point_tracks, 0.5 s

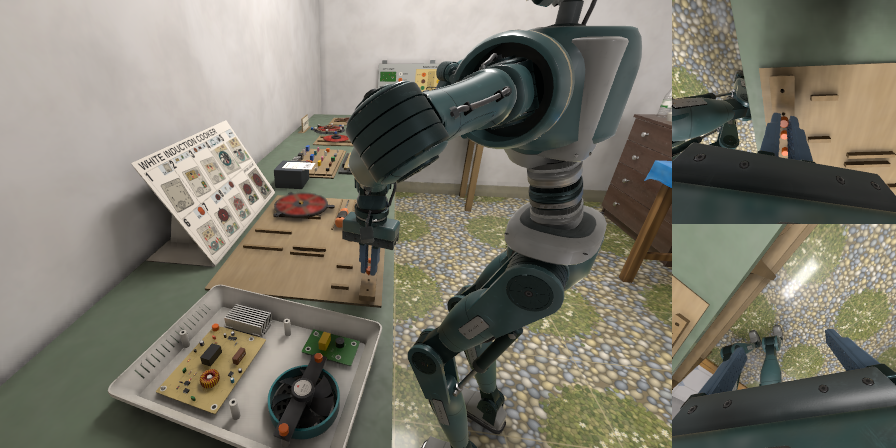R 362 -303 1184, 1 88 47, 66 -36 66, 110. L 73 97 754, 1 88 47, -91 -19 36, 11. Base. Camera 1275, -1 -88 -47
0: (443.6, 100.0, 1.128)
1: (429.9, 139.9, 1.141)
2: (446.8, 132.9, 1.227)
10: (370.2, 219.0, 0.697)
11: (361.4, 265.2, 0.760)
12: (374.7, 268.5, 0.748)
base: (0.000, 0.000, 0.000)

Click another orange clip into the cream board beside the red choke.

10: (348.1, 211.1, 0.626)
11: (341.6, 263.0, 0.688)
12: (353.7, 266.3, 0.678)
